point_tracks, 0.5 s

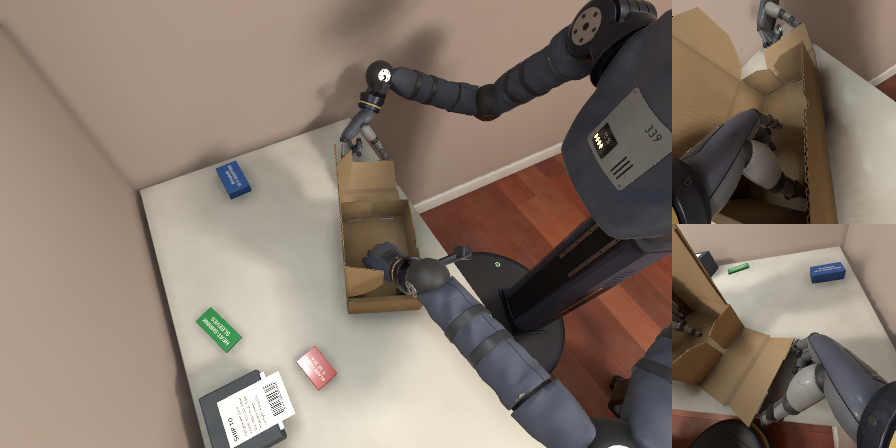R 73 -159 973, 31 90 30, -95 31 5, 72, tips 15 -12 123, 15 106 124, 6 43 74, -10 40 66, -22 39 59. L 111 111 824, -2 53 85, 48 75 -46, 66, tips 16 9 123, 15 -102 125, 6 -43 74, -10 -40 66, -21 -39 60. Base. Camera 776, 0 -52 -85
0: (348.9, 118.3, 0.937)
1: (379.2, 157.4, 0.971)
2: (346.2, 168.6, 0.975)
3: (0.015, -0.012, 0.123)
4: (0.015, 0.106, 0.124)
5: (0.006, 0.043, 0.074)
6: (-0.010, 0.040, 0.066)
7: (-0.022, 0.039, 0.059)
10: (392.7, 247.3, 0.722)
11: (395.4, 288.7, 0.804)
12: (374.5, 257.4, 0.844)
13: (0.016, 0.009, 0.123)
14: (0.015, -0.102, 0.125)
15: (0.006, -0.043, 0.074)
16: (-0.010, -0.040, 0.066)
17: (-0.021, -0.039, 0.060)
base: (0.000, 0.000, 0.000)

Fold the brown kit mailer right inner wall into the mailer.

0: (359.0, 125.8, 0.852)
1: (384.8, 170.1, 0.907)
2: (348.2, 177.3, 0.911)
3: (0.015, -0.013, 0.124)
4: (0.015, 0.105, 0.123)
5: (0.006, 0.044, 0.074)
6: (-0.010, 0.040, 0.067)
7: (-0.021, 0.039, 0.059)
10: (392.5, 252.3, 0.734)
11: (394.3, 290.7, 0.818)
12: (377.3, 265.1, 0.852)
13: (0.014, 0.008, 0.123)
14: (0.018, -0.092, 0.128)
